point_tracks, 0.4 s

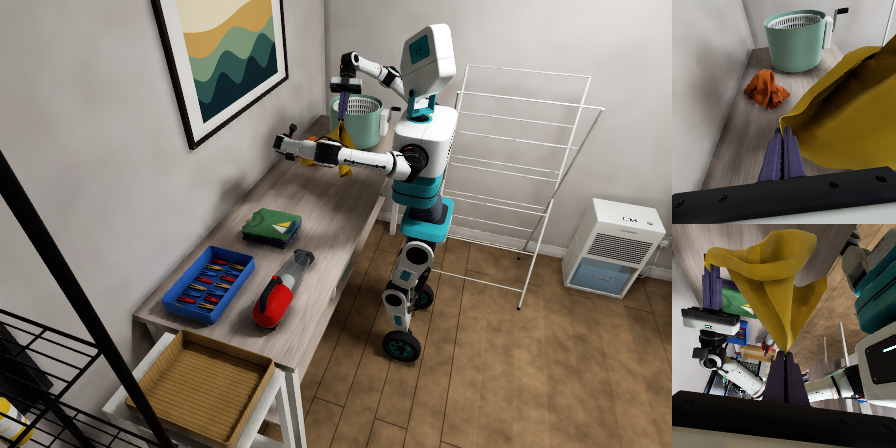R 23 -442 1657, -14 98 -15, 98 12 -16, 2. L -160 -313 1826, 21 0 98, 97 16 -20, 2. Base. Camera 1111, 0 -78 -62
0: (344.5, 89.5, 1.676)
1: (337.9, 116.1, 1.659)
2: (343.1, 116.5, 1.656)
10: (291.9, 149.7, 1.708)
11: (302.4, 154.8, 1.824)
12: (297.8, 154.2, 1.828)
base: (0.000, 0.000, 0.000)

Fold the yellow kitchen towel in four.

0: (344.6, 89.5, 1.676)
1: (337.7, 116.1, 1.660)
2: (343.4, 116.5, 1.656)
10: (291.8, 149.7, 1.708)
11: (302.2, 154.8, 1.824)
12: (297.9, 154.2, 1.828)
